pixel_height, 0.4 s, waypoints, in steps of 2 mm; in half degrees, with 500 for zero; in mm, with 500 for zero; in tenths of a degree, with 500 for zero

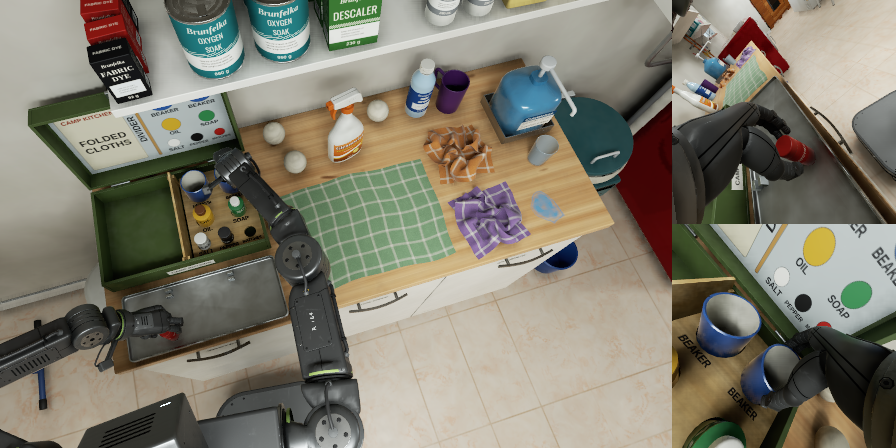R -277 1091 573, 0 100 0, -49 0 87, 60, tips 13 3 105, 20 76 106, 5 75 105, -8 36 47, -18 35 43. L -395 1112 163, 0 100 0, -96 0 -29, 42, tips 13 -12 105, 20 -66 105, 5 -66 105, -9 -34 55, -18 -33 50. Base. Camera 2077, 1 93 37, 100 -1 0

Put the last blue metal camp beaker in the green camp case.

R228174489500500500485t501524499i499487500m500486498r500500500l500500500 L165330482i500500500m500500500r500500500l500499500 B500500500
